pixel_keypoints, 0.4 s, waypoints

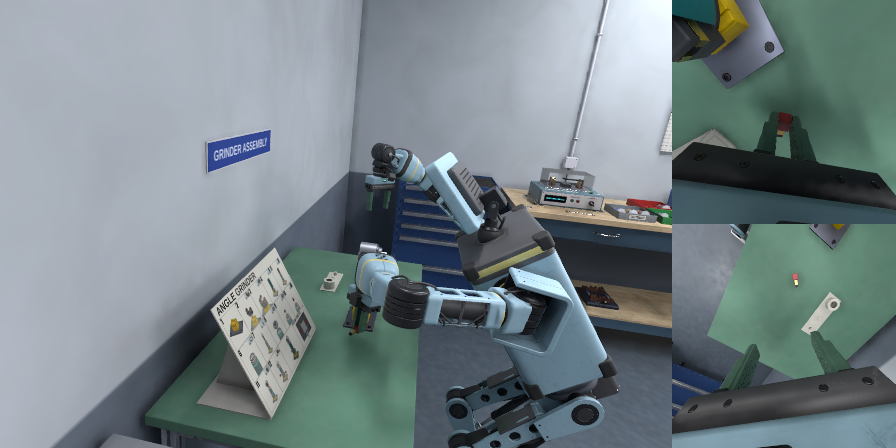R 162 -69 1684, -8 95 29, -82 10 -56, 72. L 71 320 1346, -16 96 23, 57 28 -77, 17. Base. Camera 755, 7 -95 -30

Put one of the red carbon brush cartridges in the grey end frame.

R544427500 L528599470529655480520653463 B500500500
